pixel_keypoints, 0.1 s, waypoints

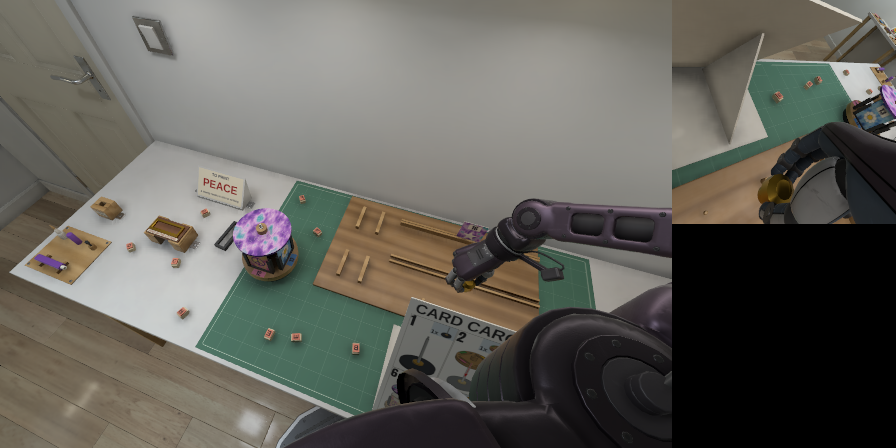R 274 124 629, 22 55 81, -96 26 9, 22, tips 13 22 104, 20 56 105, 5 56 105, -8 36 47, -18 35 42. Base. Head -26 54. Camera 1550, 0 -59 -81

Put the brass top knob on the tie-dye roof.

R552506523563546524551552519t501515496i500493498m500492497r500499501l500500500 B500500500 E501500
